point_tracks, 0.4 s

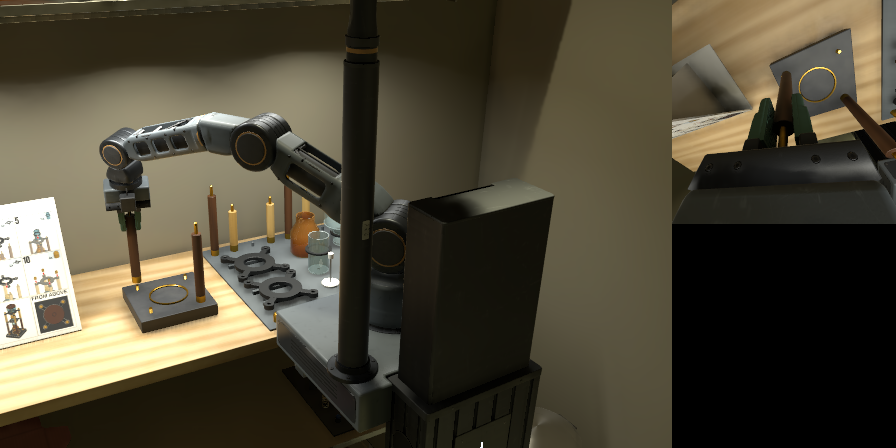R -465 -4 1629, -6 83 56, 96 -10 26, 21. Base. Camera 880, 2 -91 -41
0: (124.2, 175.1, 1.562)
1: (120.0, 221.9, 1.624)
2: (138.8, 220.1, 1.634)
base: (0.000, 0.000, 0.000)

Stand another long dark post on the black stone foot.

0: (124.4, 177.3, 1.565)
1: (124.9, 223.5, 1.629)
2: (134.4, 222.6, 1.635)
